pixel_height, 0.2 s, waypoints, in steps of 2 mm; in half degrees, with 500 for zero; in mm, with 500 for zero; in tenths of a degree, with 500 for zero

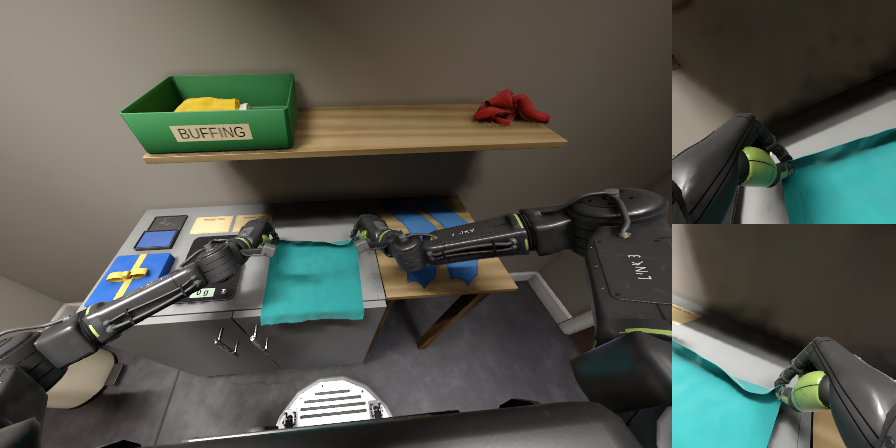R 55 529 422, -40 87 27, -9 -33 94, 0, tips 11 41 125, 18 51 126, 6 45 63, -10 43 56, -22 42 51. L -180 529 411, 28 89 35, 8 34 -93, 0, tips 13 -40 125, 16 -52 126, 6 -45 63, -10 -43 56, -22 -42 51. Base. Camera 1379, 0 75 67, 100 0 0

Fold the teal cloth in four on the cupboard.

R353236426500500500500t505514495i501487495m500500500r500500500l501499501 L275239425500500500500t503486495i502512496m500500500r500500500l500500500 B500500500
